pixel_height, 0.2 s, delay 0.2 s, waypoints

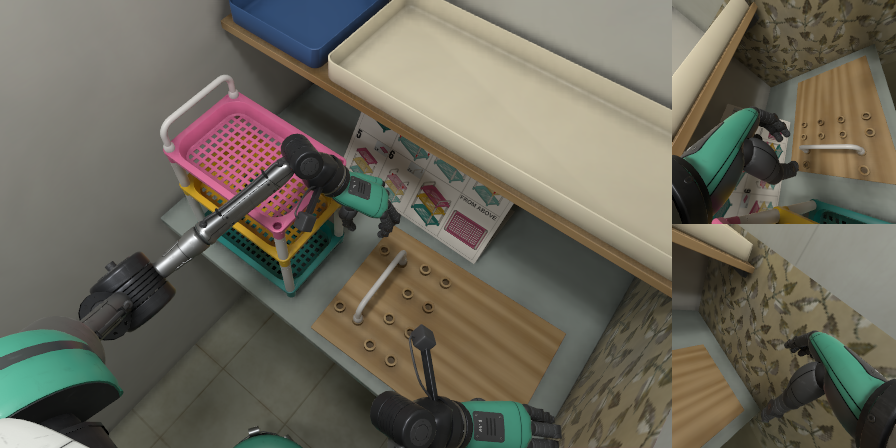R 241 771 118, 34 94 9, 94 -33 -11, 96, tips 15 -12 123, 21 106 124, 4 106 125, -13 107 122, -28 104 102. L 56 821 467, 5 100 5, -99 4 14, 40, tips 15 -19 125, 24 -74 125, 7 -74 125, -10 -40 66, -22 -39 60. Camera 1094, 0 87 50, 100 0 0

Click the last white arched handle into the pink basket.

R505420324500500501500t500500500i500500500r500500500 L379245218515530512501t500500500i500499500m501500500r500500500l500500500
